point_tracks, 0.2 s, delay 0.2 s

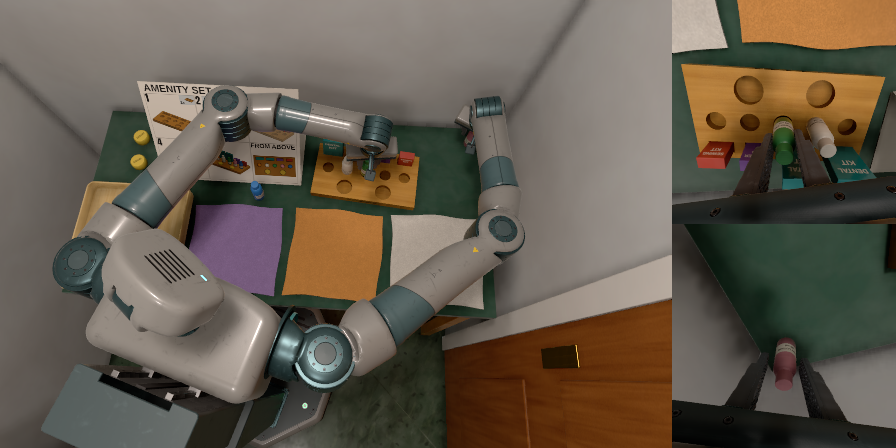R 421 -270 1276, 20 1 98, -84 -51 18, 47. L 91 -174 1219, 0 14 99, -100 5 -1, 31. Base. Camera 1161, 0 -34 -94
0: (478.2, 124.8, 1.159)
1: (482.7, 139.6, 1.270)
2: (462.9, 129.3, 1.282)
10: (369.6, 150.6, 1.100)
11: (357.4, 163.7, 1.219)
12: (374.8, 162.9, 1.219)
base: (0.000, 0.000, 0.000)

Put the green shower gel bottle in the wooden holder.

10: (369.3, 152.3, 1.106)
11: (357.7, 165.1, 1.225)
12: (374.3, 164.3, 1.225)
